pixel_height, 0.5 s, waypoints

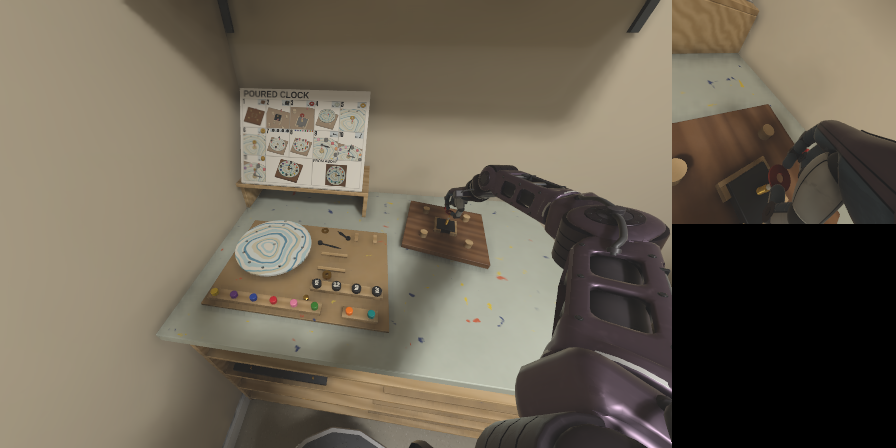R 363 447 561, -1 100 -1, -5 1 100, 12, tips 15 22 91, 15 55 92, 5 38 53, -8 35 47, -18 35 42. Base. Head -18 41. Camera 532, 0 66 75, 100 0 0

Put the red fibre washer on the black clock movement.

R449212081501502499488t500505498i501494498m500500500r500499501l500500500 B500500500 E501500
